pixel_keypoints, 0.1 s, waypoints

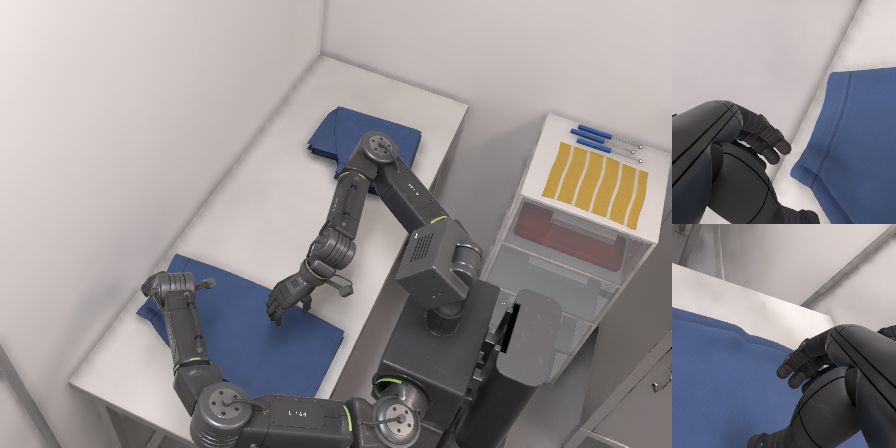R -98 201 1499, -9 63 77, -89 31 -35, 50, tips 13 8 105, 18 70 105, 3 70 105, -11 72 102, -23 73 91. L -374 171 1522, -8 63 77, 57 67 -48, 49, tips 12 -9 104, 18 -71 105, 3 -70 105, -11 -71 103, -23 -73 92. Base. Camera 2268, 9 -63 -77

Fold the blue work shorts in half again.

R442568514457607512424622513t500499500i500500500m500501500r500501500l500500500 L325562508337623509324594506t500500500i500500500m500500500r500500500l500500500 B500500500
